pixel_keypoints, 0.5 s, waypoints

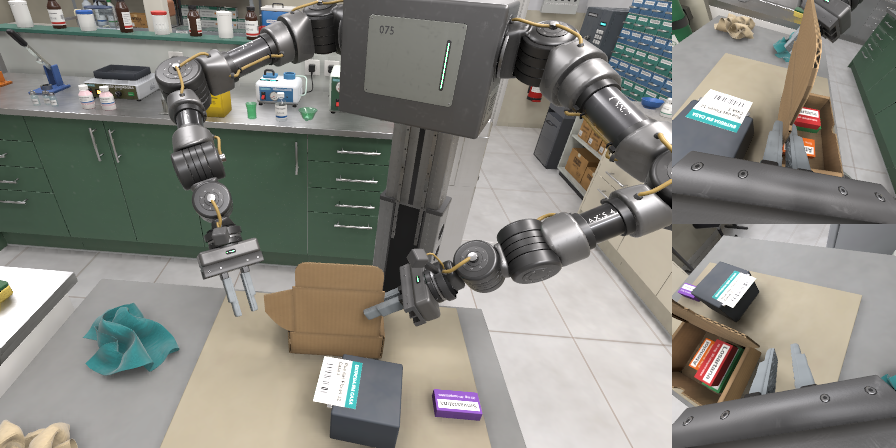R -171 157 748, 31 95 -7, -87 25 -44, 20. L 66 159 737, -84 42 35, 7 -55 83, 6. Camera 682, 4 -83 -55

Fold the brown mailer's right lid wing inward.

R399556429439638439419655429 L594592500534620496534633503
